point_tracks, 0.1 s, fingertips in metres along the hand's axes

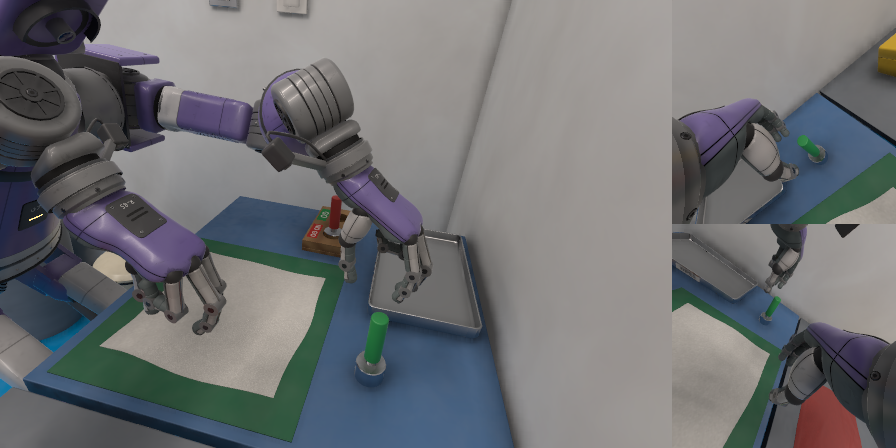R -171 93 369, -9 87 49, 97 19 -17, 48, tips 15 15 125, 24 78 126, 6 77 126, -10 40 66. L 49 70 420, -10 87 49, -94 -25 25, 47, tips 15 -16 124, 24 -78 125, 6 -78 125, -10 -40 66. Base. Camera 397, 9 -87 -48
0: (159.5, 211.1, 0.311)
1: (150.3, 301.7, 0.375)
2: (205.5, 316.4, 0.363)
3 thumb: (0.015, 0.015, 0.125)
4 index: (0.024, 0.078, 0.126)
5 middle: (0.006, 0.077, 0.126)
6 ring: (-0.010, 0.040, 0.066)
10: (391.9, 191.1, 0.361)
11: (349.0, 272.2, 0.428)
12: (401.2, 287.7, 0.411)
13 thumb: (0.015, -0.016, 0.124)
14 index: (0.024, -0.078, 0.125)
15 middle: (0.006, -0.078, 0.125)
16 ring: (-0.010, -0.040, 0.066)
base: (0.000, 0.000, 0.000)

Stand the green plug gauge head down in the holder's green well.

0: (159.4, 211.0, 0.311)
1: (150.5, 301.6, 0.375)
2: (205.4, 316.2, 0.363)
10: (400.2, 203.7, 0.346)
11: (354.7, 286.5, 0.412)
12: (409.5, 303.0, 0.395)
16 ring: (-0.010, -0.040, 0.067)
